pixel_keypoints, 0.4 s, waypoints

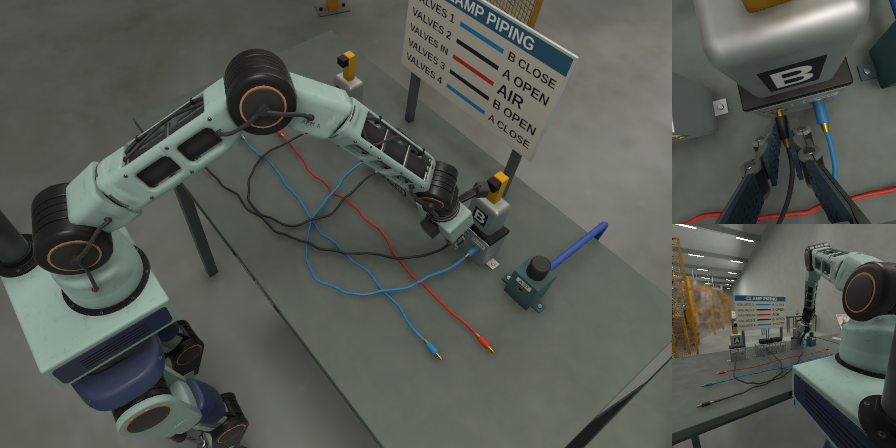R 258 31 1143, 31 35 89, 60 65 -46, 12. Base. Camera 1008, 0 -59 -81

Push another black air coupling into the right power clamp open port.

R613486503616510500622519505 B500500500
